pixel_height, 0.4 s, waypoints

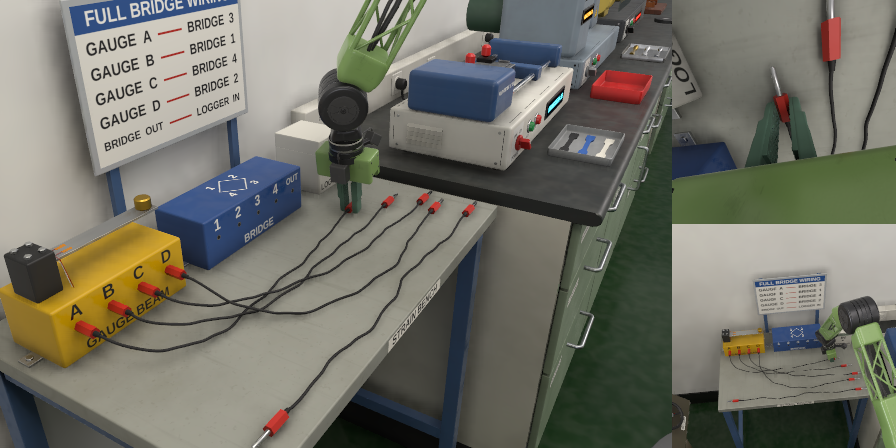R 30 544 1083, 7 99 16, 90 0 -43, 15. Base. Camera 542, 0 47 88, 100 0 0

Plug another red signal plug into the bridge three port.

R350209001500500500492 B500500500
